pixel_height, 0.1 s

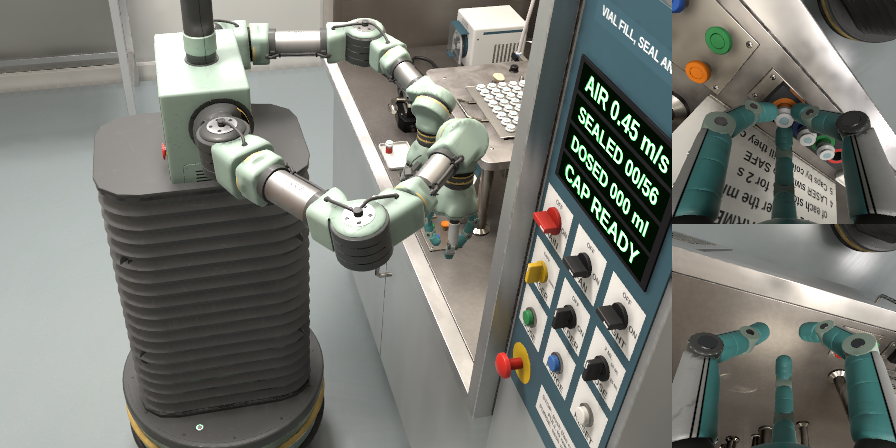R 232 968 1165, 0 100 0, 5 0 100, 34, tips 0 -25 147, 22 13 147, -22 12 147. L 216 1052 1439, 0 100 1, -100 0 5, 16, tips 0 16 146, 14 -8 146, -14 -8 146. Base. Camera 1093, 1 62 78, 100 -1 0

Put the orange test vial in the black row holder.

R448243125500500500499i500500500m501500500 L424190052500500500503t500501500i501499500m499499500 B500500500
